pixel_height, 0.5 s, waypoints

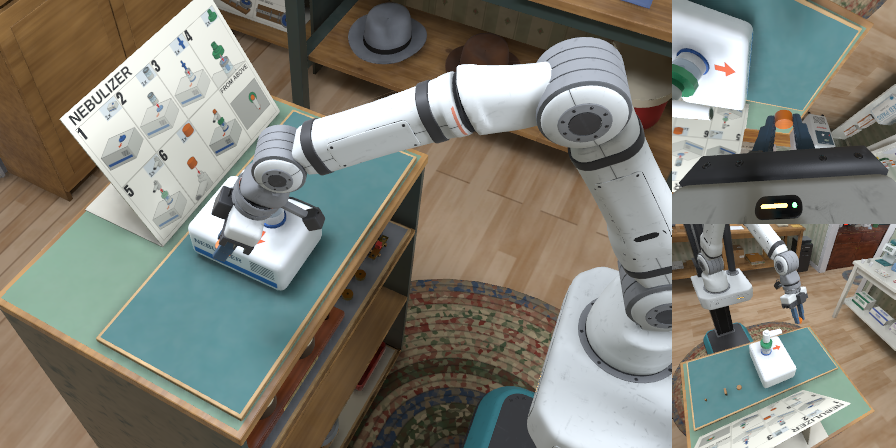R -181 885 660, -46 89 5, -11 0 -99, 24. Camera 1105, -1 79 62, 100 1 0

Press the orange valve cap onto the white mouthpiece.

R251167270500513500476
